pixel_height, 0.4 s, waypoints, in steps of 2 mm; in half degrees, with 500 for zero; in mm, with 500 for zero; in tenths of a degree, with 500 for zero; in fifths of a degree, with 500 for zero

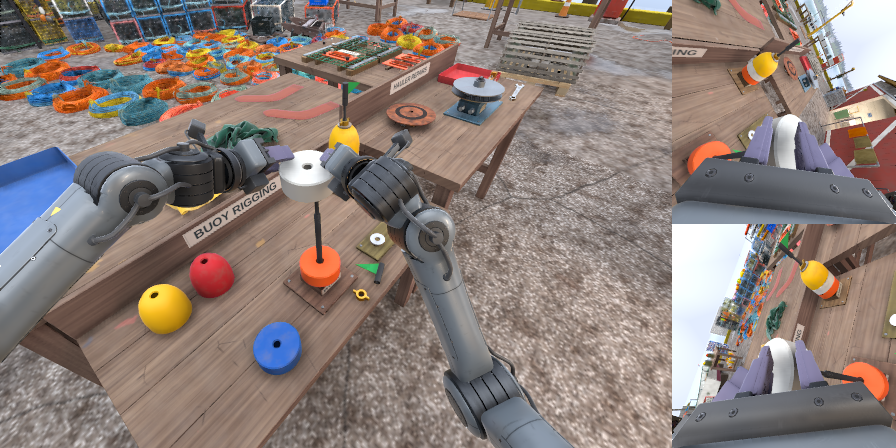R -2 329 487, -32 38 87, 72 69 -4, 33. L -112 328 498, 47 38 80, 71 -69 -10, 33. Base. Head -16 46. Camera 1446, 0 72 70, 100 0 0

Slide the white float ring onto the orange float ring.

R337158559501499501499 L288155560500503498499 B500500500 E500500
